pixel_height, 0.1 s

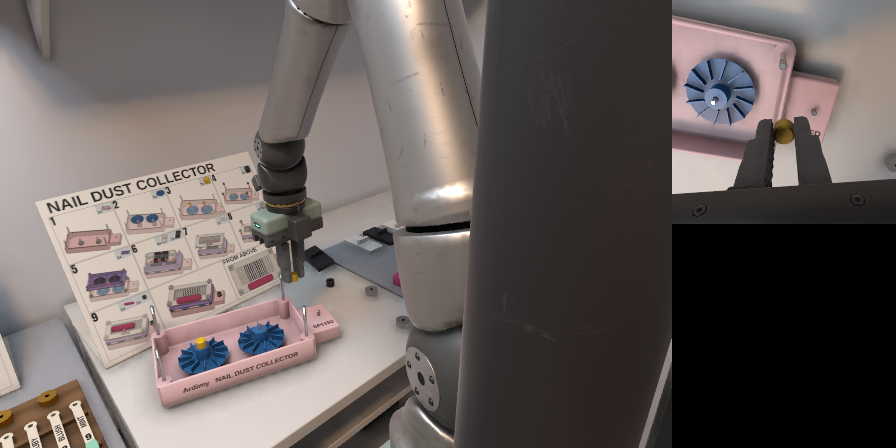R -93 369 667, 0 100 1, 76 0 65, 15. Base. Camera 492, -2 39 92, 100 5 0

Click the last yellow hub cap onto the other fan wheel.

R265286114499500500485 B500500500
